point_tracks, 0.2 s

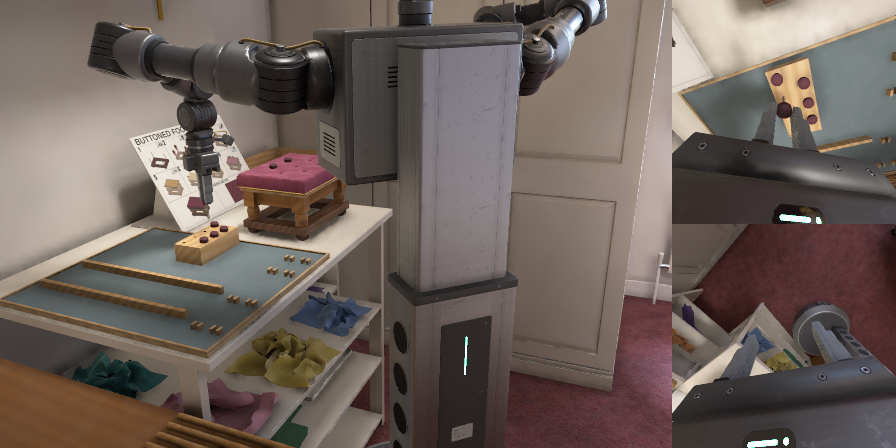R 409 -263 1685, 3 94 33, 65 23 -73, 75. L -330 -69 1530, 4 94 33, 56 25 -79, 21. Base. Camera 575, -3 -94 -33
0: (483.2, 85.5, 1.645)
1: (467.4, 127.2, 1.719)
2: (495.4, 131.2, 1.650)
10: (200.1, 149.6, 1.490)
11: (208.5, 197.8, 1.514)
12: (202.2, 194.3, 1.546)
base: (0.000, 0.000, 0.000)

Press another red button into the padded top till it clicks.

0: (483.4, 85.6, 1.646)
1: (467.6, 127.3, 1.720)
2: (495.5, 131.3, 1.651)
10: (209.9, 135.1, 1.502)
11: (216.9, 182.9, 1.528)
12: (212.3, 180.4, 1.553)
